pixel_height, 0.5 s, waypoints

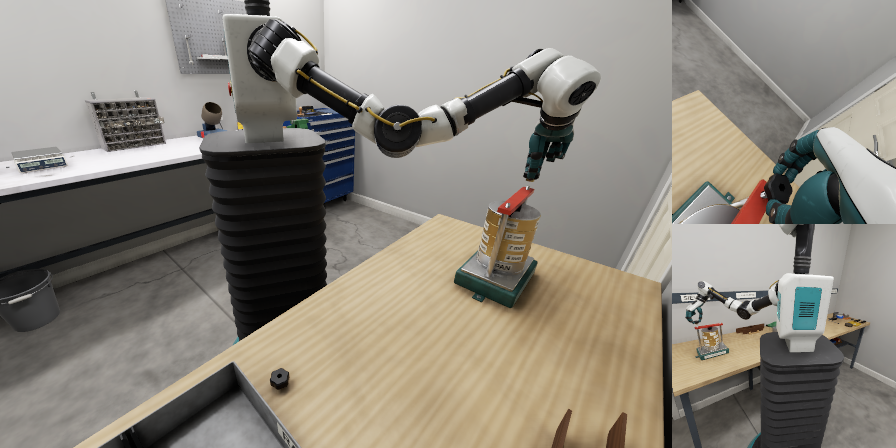R 472 212 700, 0 100 0, 56 0 83, 25, tips 15 27 124, 24 67 125, 6 67 125, -10 43 56, -22 41 51. Base. Camera 484, 0 45 89, 100 0 0

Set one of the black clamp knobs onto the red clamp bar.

R530176262501500501485t502524492i498487497m500488495r500500500l501500501 B500500500
